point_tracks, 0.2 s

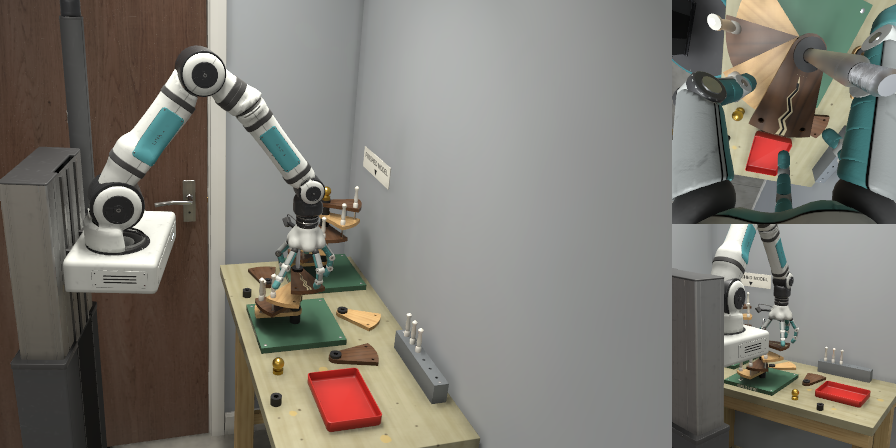R -87 137 1816, -7 91 41, 94 19 -27, 104, tips 0 -60 146, 111 -36 131, 35 48 146, -35 48 146, -111 -36 131. Base. Camera 1017, 7 -92 -38
0: (305.5, 233.5, 1.767)
1: (282.2, 268.4, 1.833)
2: (324.6, 278.1, 1.800)
3: (0.000, -0.060, 0.146)
4: (0.111, -0.036, 0.131)
5: (0.035, 0.048, 0.146)
6: (-0.035, 0.048, 0.146)
7: (-0.111, -0.036, 0.131)
base: (0.000, 0.000, 0.000)

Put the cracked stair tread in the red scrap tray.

0: (305.8, 240.6, 1.774)
1: (282.5, 275.1, 1.840)
2: (324.9, 285.0, 1.807)
4: (0.113, -0.037, 0.129)
5: (0.036, 0.049, 0.146)
6: (-0.036, 0.048, 0.146)
7: (-0.113, -0.037, 0.129)
